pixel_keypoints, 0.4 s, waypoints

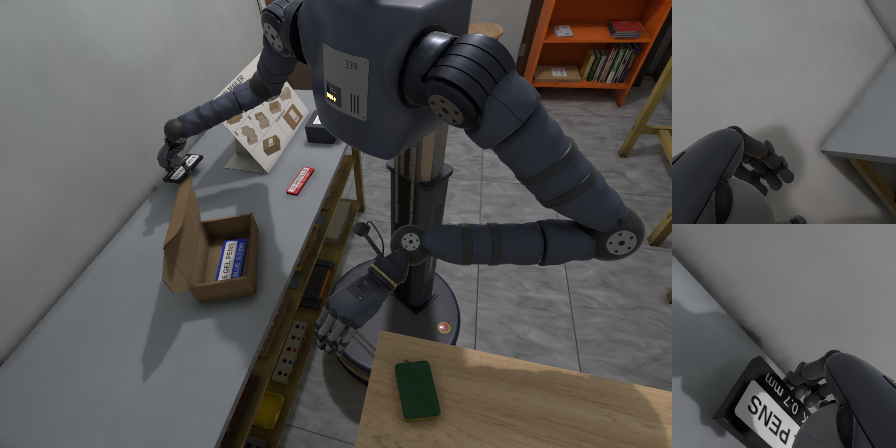R -562 -194 1308, 17 47 86, -96 -12 25, 65, tips 16 11 124, 21 92 128, 4 90 126, -12 87 121, -26 86 110. L -6 207 678, -28 84 45, 73 -12 67, 31, tips 15 -24 125, 21 -70 125, 5 -71 125, -13 -71 121, -28 -72 109. Base. Camera 1583, -12 -67 -73

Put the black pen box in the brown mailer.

R344385455371420461354419456t498521497i500497500m501484498r500500500l499503498 L515590500504658497487669502t500500500l500500500 B500500500
